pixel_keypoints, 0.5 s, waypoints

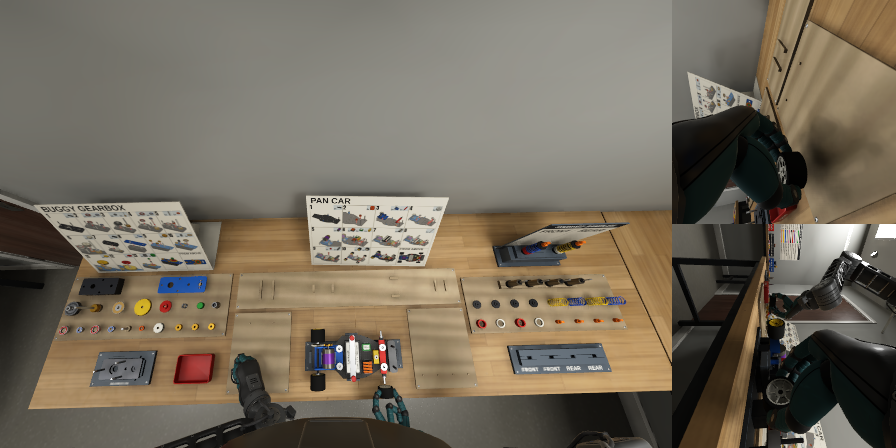R 147 502 705, -20 -63 75, -94 -10 -33, 38, tips 15 19 124, 24 72 126, 6 72 125, -10 43 56. L -290 455 726, -66 40 63, 18 91 -38, 38, tips 15 -19 124, 24 -73 125, 7 -72 125, -10 -42 57. Base. Head 0 69. Camera 887, 0 -36 -93

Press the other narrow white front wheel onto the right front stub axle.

R565835500555751497542754504t501522495i499489498m500489497r500500500 L449708402438715448444690450t501479495i499511498m500511497r500499499 E499500
